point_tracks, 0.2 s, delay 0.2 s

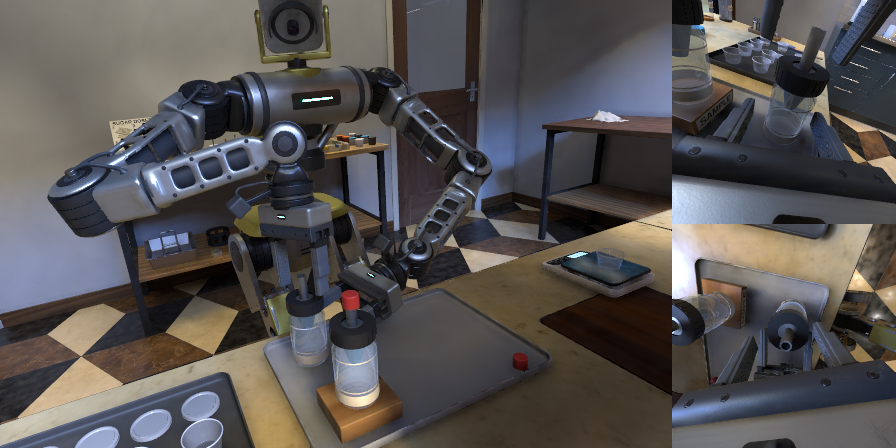R -52 88 636, 10 97 21, -75 -7 66, 72. L -17 156 674, -77 45 -45, -59 -25 77, 73. Base. Camera 429, -8 -94 -33
0: (291.7, 203.5, 0.611)
1: (323.1, 285.8, 0.606)
2: (281.1, 276.2, 0.667)
10: (378.4, 281.6, 0.728)
11: (308.9, 307.7, 0.710)
12: (341.6, 332.3, 0.638)
base: (0.000, 0.000, 0.000)

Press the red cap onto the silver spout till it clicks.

0: (263.3, 187.5, 0.589)
1: (294.8, 270.3, 0.550)
2: (253.4, 274.1, 0.612)
10: (401.8, 260.2, 0.760)
11: (350.1, 299.3, 0.709)
12: (386.8, 313.0, 0.669)
